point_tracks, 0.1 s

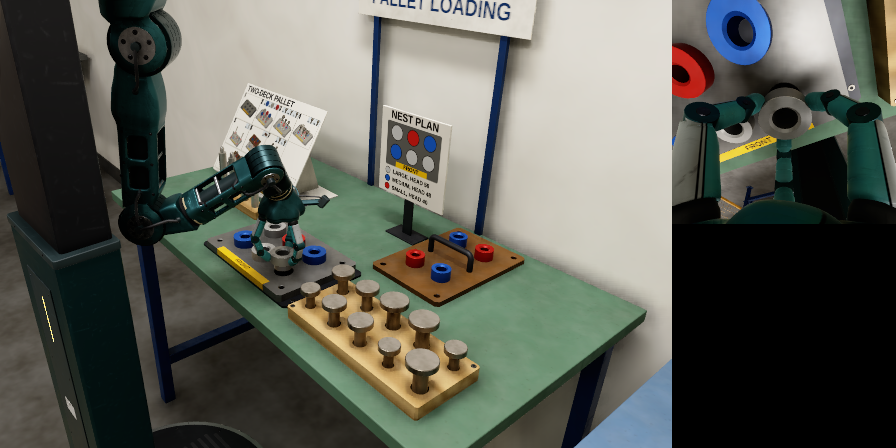R -117 65 1268, -2 89 45, -32 42 -85, 48, tips 0 -31 152, 29 17 152, -28 16 152. Base. Camera 1511, 1 -90 -45
0: (280.4, 203.1, 1.214)
1: (287.8, 245.6, 1.297)
2: (275.5, 259.9, 1.239)
3: (0.000, -0.031, 0.152)
4: (0.029, 0.017, 0.152)
5: (-0.028, 0.016, 0.152)
base: (0.000, 0.000, 0.000)

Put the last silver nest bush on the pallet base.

0: (280.8, 204.7, 1.216)
1: (287.0, 248.5, 1.293)
2: (277.4, 259.8, 1.248)
3: (0.000, -0.010, 0.143)
4: (0.000, 0.000, 0.137)
5: (0.000, 0.000, 0.138)
